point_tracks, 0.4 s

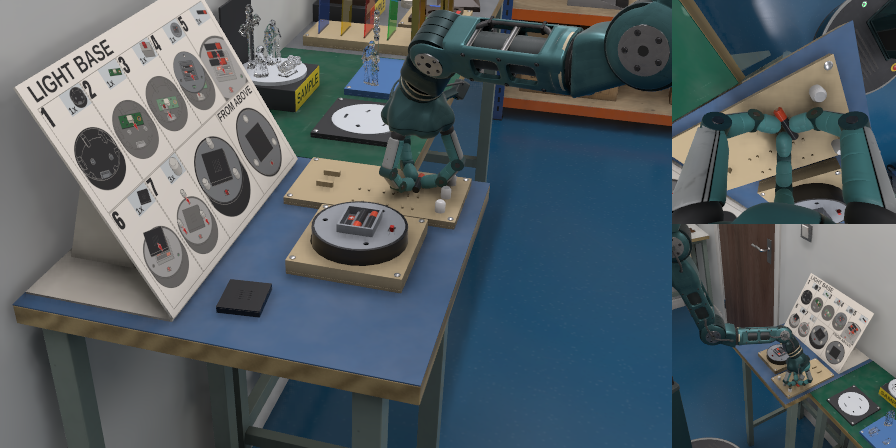R 112 -54 1250, 1 86 51, 26 49 -83, 12, tips 0 -13 137, 14 8 137, -12 7 137. Base. Camera 1424, 0 -86 -51
0: (417.2, 106.3, 1.189)
1: (410.2, 179.9, 1.264)
2: (417.8, 190.3, 1.237)
3: (0.000, -0.013, 0.137)
4: (0.014, 0.008, 0.137)
5: (-0.012, 0.007, 0.137)
base: (0.000, 0.000, 0.000)

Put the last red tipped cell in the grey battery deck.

0: (417.4, 102.4, 1.186)
1: (411.8, 178.3, 1.256)
2: (416.6, 184.7, 1.239)
3: (0.000, -0.012, 0.134)
4: (0.008, 0.005, 0.134)
5: (-0.008, 0.005, 0.133)
